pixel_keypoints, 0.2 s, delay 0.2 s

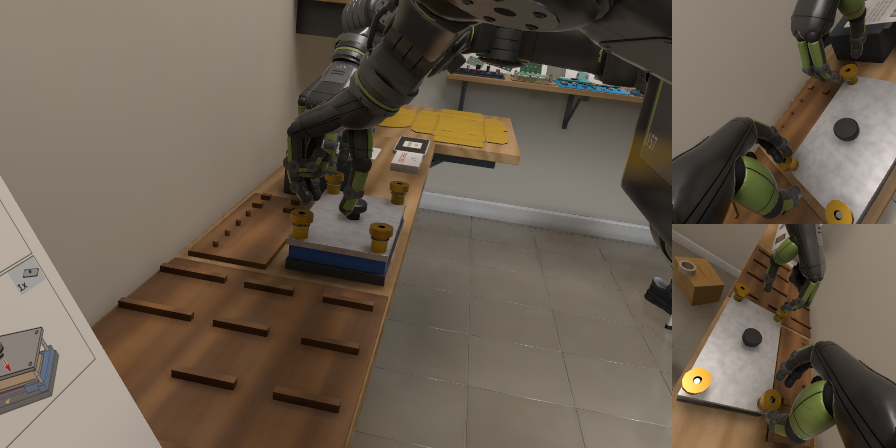R -2 -92 902, -9 93 35, -46 28 -85, 36, tips 15 21 124, 24 72 126, 6 72 126, -10 40 66, -22 40 59. L -9 -31 726, -10 93 35, 81 28 -52, 35, tips 15 -22 124, 24 -72 125, 6 -72 125, -10 -40 66, -21 -39 59. Base. Camera 327, 10 -93 -35

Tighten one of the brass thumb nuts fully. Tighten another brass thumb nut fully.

R505278502t500500500i500500500m500500500r500500499l500500500 L478301510490457533448452485t500500500i500499500m500499500r500500500l500500500 B500500500
